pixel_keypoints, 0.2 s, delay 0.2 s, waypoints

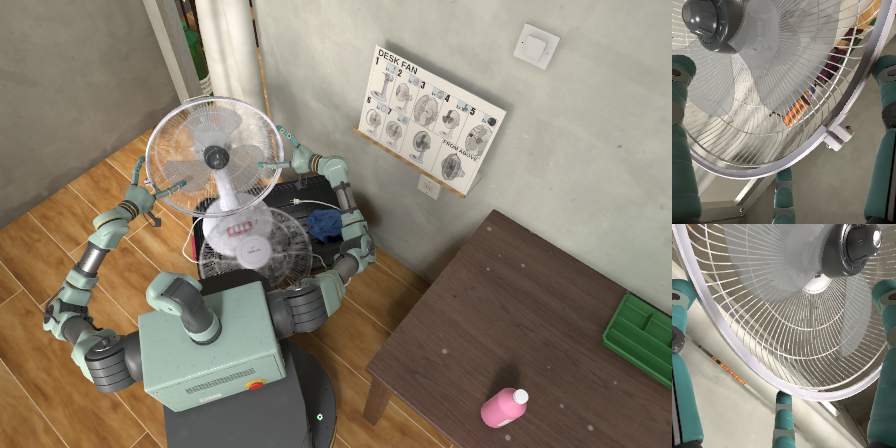R -206 -244 1553, -87 -28 40, -29 -37 -88, 142, tips 0 -82 147, 71 41 146, -71 41 147. L -563 -140 1458, 30 -62 73, -44 59 68, 142, tips 0 82 147, 72 -41 147, -71 -41 146. Base. Camera 1949, 0 -54 -84

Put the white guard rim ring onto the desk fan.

R467401505445407501428372507t500511504i500500500m510496503 L304463506322453504331407508t500492503i500500500m514504504 B500500500
